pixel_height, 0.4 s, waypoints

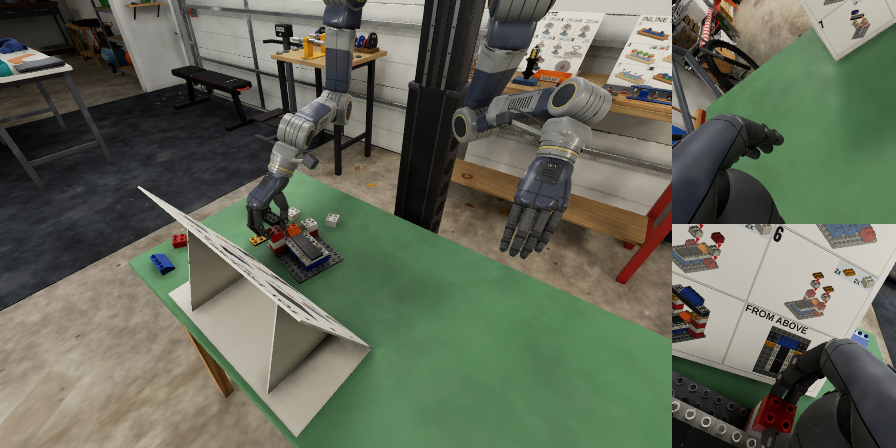R -161 493 583, 9 99 -14, -82 0 -58, 26, tips 15 25 124, 24 65 125, 6 66 125, -10 43 56, -22 42 51. L 332 398 461, 0 100 0, 56 0 83, 96, tips 15 12 123, 21 -106 124, 4 -106 125, -13 -107 122, -28 -104 102. Base. Camera 563, -1 63 77, 100 2 0

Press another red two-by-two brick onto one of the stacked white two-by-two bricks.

R274231063500500500485t503533487i498483494m500485494r500500500l500500500 L514228165 B500500500
